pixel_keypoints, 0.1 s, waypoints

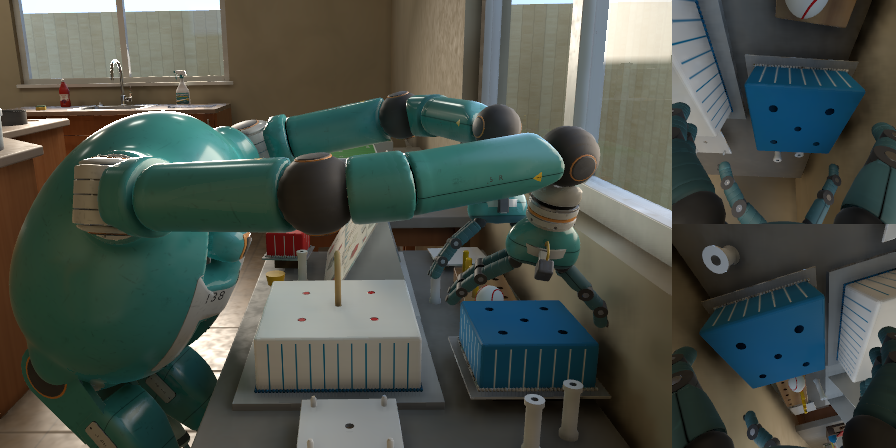R 259 123 833, -6 87 49, -97 -17 17, 126, tips 0 -99 129, 12 99 131, -12 97 132. L 252 84 943, 1 100 0, 100 -1 -2, 126, tips 0 99 129, 12 -99 131, -12 -98 131. Base. Camera 474, -2 -97 -26

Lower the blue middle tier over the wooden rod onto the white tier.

R709530497748641511641640485t500500499i500500500m500501499 L672480497720596496626596496t500499501i500499500m500500500 B500501500
